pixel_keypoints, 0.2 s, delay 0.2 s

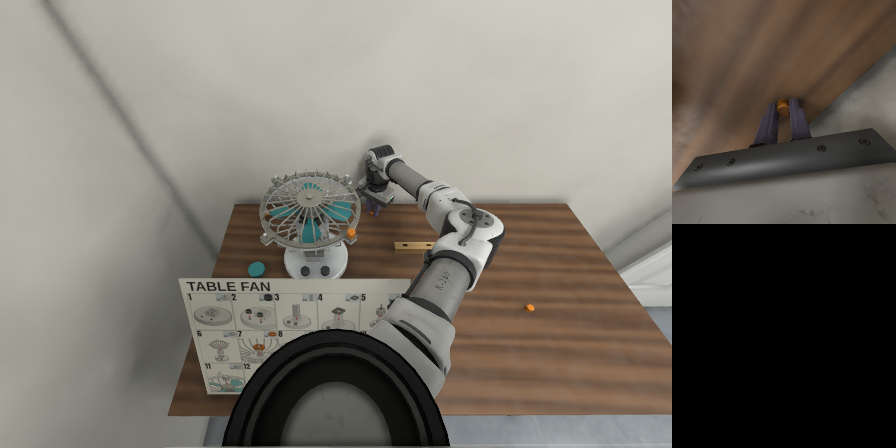R 125 -44 911, 0 62 78, -77 -50 40, 17. Base. Head 0 52. Camera 703, 0 -62 -78

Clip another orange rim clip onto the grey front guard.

R547437474545479480540474473 B500500500 E499499
